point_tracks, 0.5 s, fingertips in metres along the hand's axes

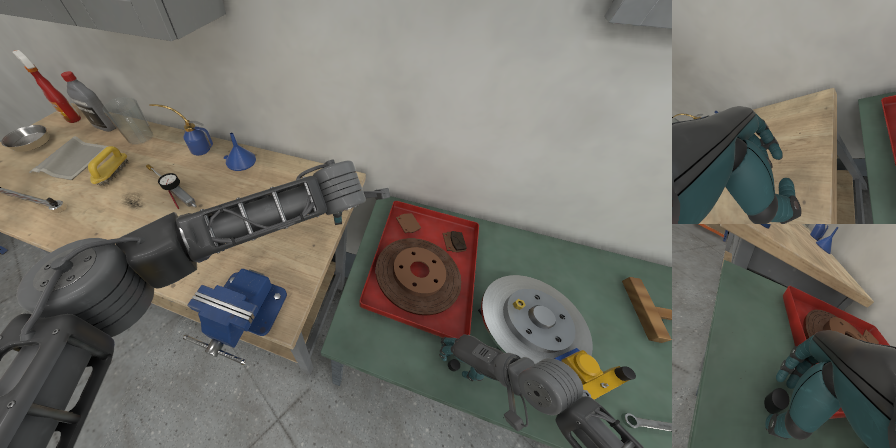R 300 349 681, 0 61 79, -64 -61 47, 41, tips 15 19 124, 24 74 125, 6 75 125, -10 40 66. L -5 -30 667, 0 58 81, 23 79 -57, 14, tips 17 -26 107, 17 -68 108, 6 -43 74, -10 -41 66. Base. Camera 779, 0 -61 -79
0: (474.7, 351.4, 0.586)
1: (465.8, 373.8, 0.667)
2: (445.1, 353.0, 0.696)
3 thumb: (0.015, 0.019, 0.124)
4 index: (0.024, 0.074, 0.125)
5 middle: (0.006, 0.075, 0.125)
6 ring: (-0.010, 0.040, 0.066)
10: (332.9, 174.8, 0.569)
11: (334.8, 216.0, 0.657)
12: (331.6, 205.2, 0.676)
13 thumb: (0.017, -0.026, 0.107)
14 index: (0.017, -0.068, 0.108)
15 middle: (0.006, -0.043, 0.074)
16 ring: (-0.010, -0.041, 0.066)
base: (0.000, 0.000, 0.000)

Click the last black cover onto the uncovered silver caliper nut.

0: (473.0, 352.5, 0.593)
1: (462.6, 372.6, 0.676)
2: (445.6, 355.5, 0.700)
3 thumb: (0.015, 0.025, 0.124)
4 index: (0.024, 0.070, 0.125)
5 middle: (0.006, 0.070, 0.125)
6 ring: (-0.010, 0.040, 0.065)
10: (333.0, 174.7, 0.569)
11: (334.9, 215.9, 0.657)
12: (331.7, 205.0, 0.677)
13 thumb: (0.017, -0.026, 0.106)
15 middle: (0.007, -0.043, 0.074)
